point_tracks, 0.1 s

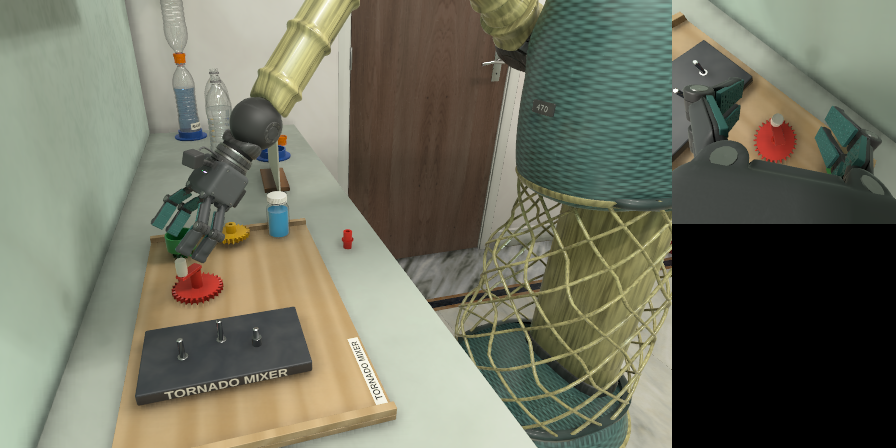R -259 25 724, -55 83 -6, -62 -36 69, 100. Camera 478, 0 -89 -45
0: (218.1, 177.9, 0.731)
1: (191.3, 253.6, 0.683)
2: (163.6, 225.2, 0.766)

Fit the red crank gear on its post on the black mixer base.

0: (217.6, 182.2, 0.731)
1: (185.3, 252.8, 0.697)
2: (167.4, 233.5, 0.752)
